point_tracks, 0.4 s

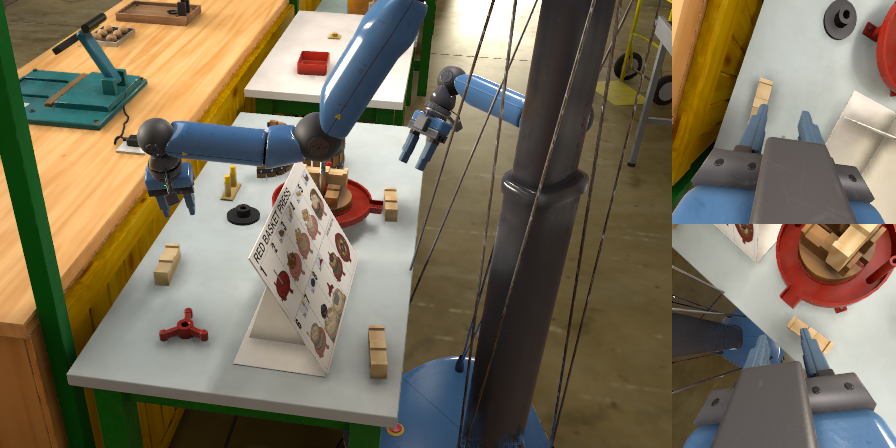R 194 -158 1854, -43 90 12, -68 -41 61, 46. L -348 -35 1619, 3 61 79, 100 -9 3, 45. Base. Camera 1761, 3 -85 -53
0: (432.7, 117.4, 1.840)
1: (421.4, 165.2, 1.834)
2: (402.1, 156.0, 1.874)
10: (166.7, 171.0, 1.525)
11: (192.9, 206.0, 1.620)
12: (163.3, 208.6, 1.618)
base: (0.000, 0.000, 0.000)

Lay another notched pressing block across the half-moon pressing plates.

0: (432.8, 117.5, 1.840)
1: (421.5, 165.3, 1.834)
2: (402.2, 156.1, 1.874)
10: (154.1, 177.9, 1.511)
11: (179.5, 213.3, 1.607)
12: (150.0, 211.8, 1.609)
